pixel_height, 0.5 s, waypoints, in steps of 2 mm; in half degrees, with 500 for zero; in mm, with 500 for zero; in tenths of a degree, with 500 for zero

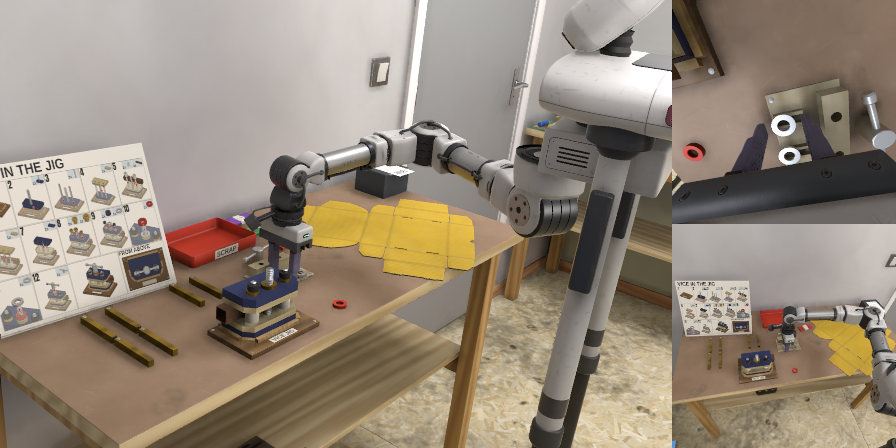R -53 701 1452, 0 100 0, -77 0 64, 45. Base. Camera 1547, 3 37 93, 100 -9 0

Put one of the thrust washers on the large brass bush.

R282274421500500500460
